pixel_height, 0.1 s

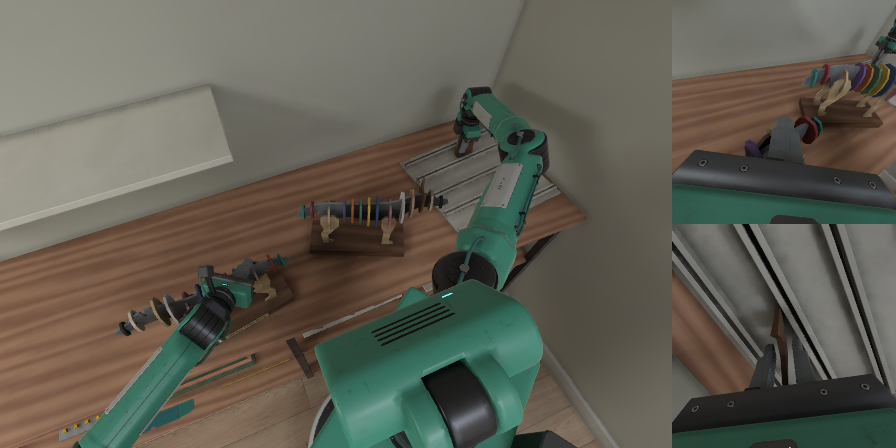R 426 930 945, 1 100 0, 12 0 -99, 22. L -254 781 400, 22 41 88, 97 -1 -23, 0. Base. Camera 994, -3 83 55, 100 4 0

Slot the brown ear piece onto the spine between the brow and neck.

R460146063500501500478 L247264209499500500501 B500500500
